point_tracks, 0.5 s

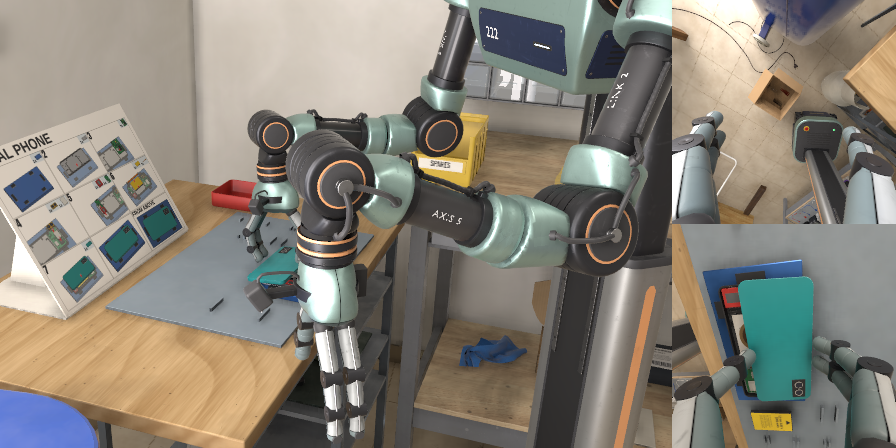R -105 56 1412, 5 94 34, -93 -8 36, 62, tips 0 -40 146, 12 39 147, -12 39 147. L -14 169 796, -3 93 37, -33 -36 87, 126, tips 0 75 145, 12 -74 147, -12 -74 147. Base. Camera 629, 3 -93 -37
0: (274.2, 191.9, 1.371)
1: (298.9, 254.9, 1.397)
2: (259.4, 250.6, 1.427)
3: (0.000, -0.040, 0.146)
4: (0.012, 0.039, 0.147)
5: (-0.012, 0.039, 0.147)
10: (324.9, 280.7, 0.751)
11: (302.0, 347.5, 0.859)
12: (345.0, 423.6, 0.732)
13: (0.000, 0.075, 0.145)
14: (0.012, -0.074, 0.147)
15: (-0.012, -0.074, 0.147)
base: (0.000, 0.000, 0.000)

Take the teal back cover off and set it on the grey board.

0: (274.2, 195.1, 1.373)
1: (295.0, 257.5, 1.402)
2: (263.3, 254.0, 1.426)
3: (0.000, -0.036, 0.146)
4: (0.012, 0.035, 0.147)
5: (-0.012, 0.035, 0.147)
10: (324.9, 280.8, 0.751)
11: (301.9, 347.6, 0.859)
12: (344.9, 423.7, 0.732)
